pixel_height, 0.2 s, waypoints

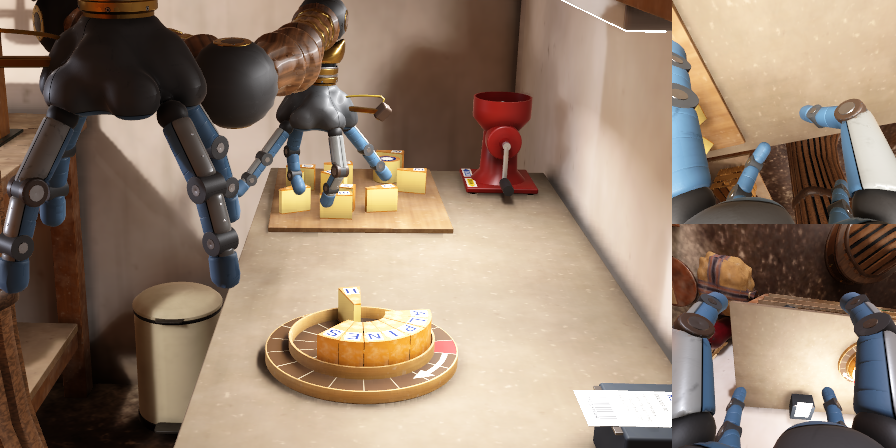R -166 262 761, 0 100 0, 64 0 77, 195, tips 0 -110 179, 109 0 179, 0 109 179, -109 0 179. L -33 456 1566, -5 100 -4, 53 -1 -85, 68, tips 0 44 179, 146 0 158, 0 -44 179, -140 0 163. Base. Camera 573, 0 31 95, 100 -1 0

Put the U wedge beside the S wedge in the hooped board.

R131234310500500500500r500500500 L310179116500482500501t500500500i500500500m500500500r494500494 B500500500
